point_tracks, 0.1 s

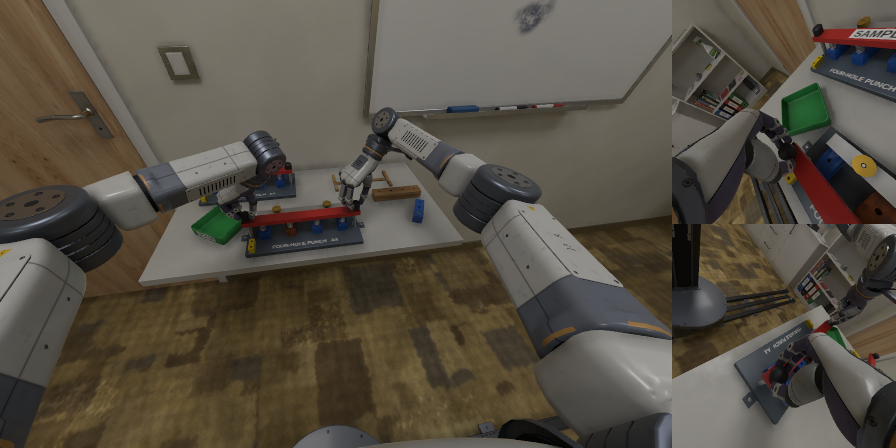R 57 -63 677, -1 72 69, -83 38 -41, 21, tips 17 28 124, 24 65 125, 6 64 125, -10 43 56, -22 42 51. L -254 -26 641, 0 72 70, 99 8 -7, 21, tips 13 -28 124, 23 -65 125, 5 -64 125, -10 -43 56, -22 -42 51. Base. Head -9 44. Camera 518, 0 -72 -69
0: (357.7, 165.1, 0.594)
1: (359.9, 199.3, 0.686)
2: (348.8, 204.1, 0.669)
3: (0.017, 0.028, 0.124)
4: (0.024, 0.065, 0.125)
5: (0.006, 0.064, 0.125)
6: (-0.010, 0.043, 0.056)
7: (-0.022, 0.042, 0.051)
10: (230.1, 176.5, 0.557)
11: (250.8, 214.1, 0.640)
12: (236.6, 213.0, 0.643)
13: (0.013, -0.028, 0.124)
14: (0.023, -0.065, 0.125)
15: (0.005, -0.064, 0.125)
16: (-0.010, -0.043, 0.056)
17: (-0.022, -0.042, 0.051)
base: (0.000, 0.000, 0.000)
head: (-0.160, 0.761)

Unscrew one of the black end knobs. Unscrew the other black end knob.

0: (357.5, 164.6, 0.592)
1: (361.0, 198.5, 0.685)
2: (347.9, 204.4, 0.665)
3: (0.016, 0.024, 0.124)
4: (0.024, 0.070, 0.125)
5: (0.006, 0.069, 0.125)
7: (-0.021, 0.042, 0.050)
10: (229.7, 175.5, 0.555)
11: (251.8, 213.5, 0.637)
12: (234.8, 212.5, 0.640)
13: (0.014, -0.024, 0.124)
14: (0.023, -0.070, 0.125)
15: (0.005, -0.069, 0.125)
16: (-0.011, -0.043, 0.056)
